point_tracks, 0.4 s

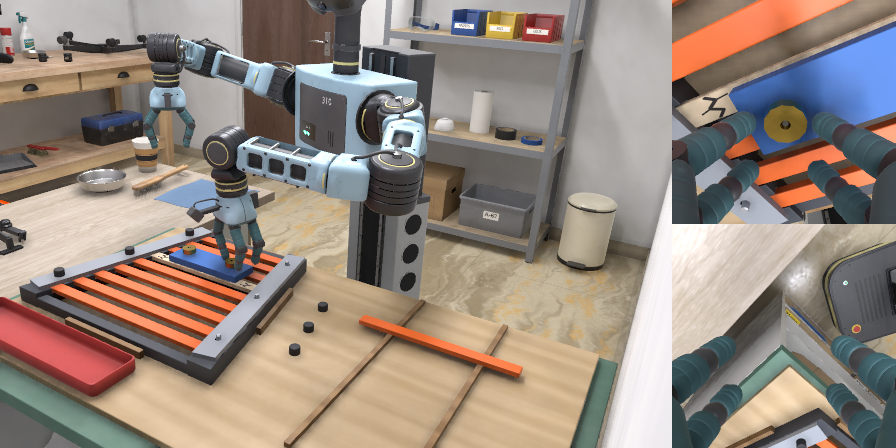R -406 -205 1486, -4 93 38, 97 -6 25, 60, tips 19 -38 131, 19 38 131, -19 37 131, -19 -38 131. L -187 61 1180, 4 90 43, -60 -33 73, 35, tips 19 25 131, 19 -26 131, -19 -25 131, -19 25 131. Base. Camera 587, 4 -92 -38
0: (166.3, 90.4, 1.441)
1: (152.4, 140.0, 1.476)
2: (186.1, 139.2, 1.496)
3: (0.019, -0.038, 0.131)
4: (0.019, 0.038, 0.131)
5: (-0.019, 0.037, 0.131)
6: (-0.019, -0.038, 0.131)
10: (232.3, 197.9, 1.129)
11: (232.4, 249.5, 1.200)
12: (245.9, 259.7, 1.160)
13: (0.019, 0.025, 0.131)
14: (0.019, -0.026, 0.131)
15: (-0.019, -0.025, 0.131)
16: (-0.019, 0.025, 0.131)
base: (0.000, 0.000, 0.000)

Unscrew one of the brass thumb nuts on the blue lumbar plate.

0: (166.3, 90.3, 1.441)
1: (152.5, 140.0, 1.476)
2: (186.1, 139.2, 1.496)
4: (0.019, 0.038, 0.132)
5: (-0.019, 0.038, 0.131)
10: (232.2, 198.9, 1.123)
11: (246.2, 253.0, 1.187)
12: (230.9, 263.9, 1.141)
13: (0.019, 0.026, 0.130)
14: (0.019, -0.025, 0.131)
